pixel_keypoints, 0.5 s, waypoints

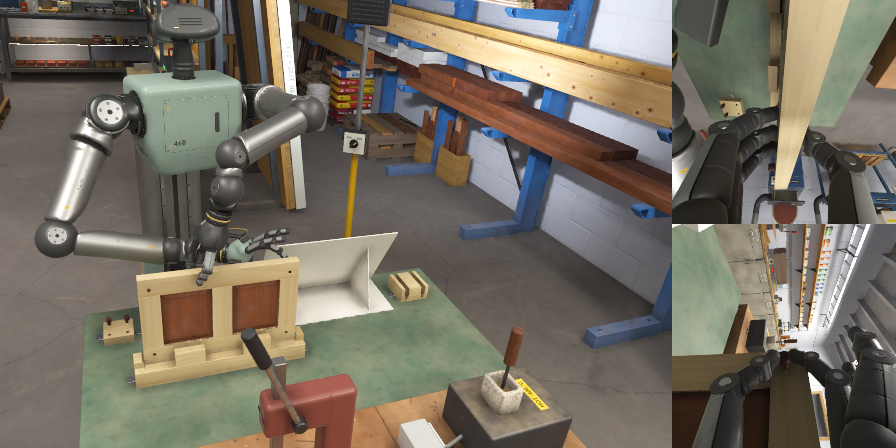R -146 99 1480, 99 13 -11, 7 -90 -43, 7, tips 0 -13 144, 23 78 145, 0 11 146, -23 78 145. L -337 124 1360, -36 88 31, 36 43 -83, 18, tips 0 23 146, 23 -13 146, 0 -13 145, -23 -13 145. Base. Camera 1033, 7 -89 -44

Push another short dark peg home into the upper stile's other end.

R402545498445559497445550499t500517492i500500500m500475486r500500500 L378509500365577504363569495t500475490i500513495m500514494r500514494 B500500500
